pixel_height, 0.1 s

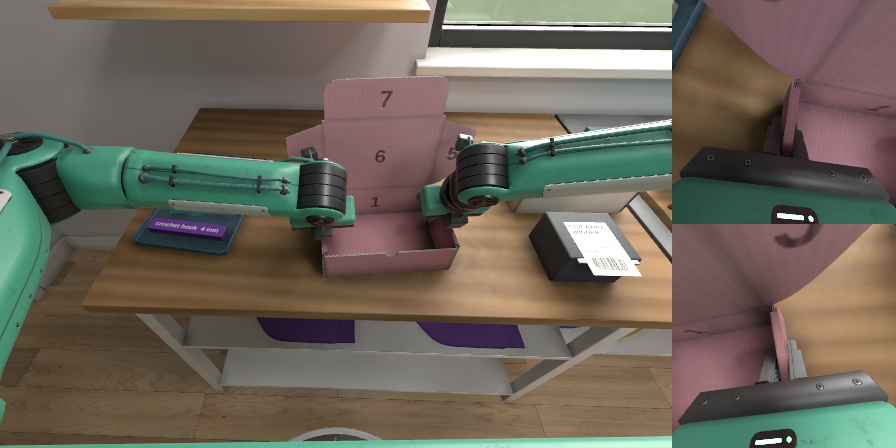R 201 482 442, -4 90 44, 100 1 6, 12. L -27 493 429, -3 88 47, 100 0 7, 10. Base. Head -1 49. Camera 515, 0 75 66, 100 0 0

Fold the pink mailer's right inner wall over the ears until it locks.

R433221018508500499496 L322227013503501500499 B500500500
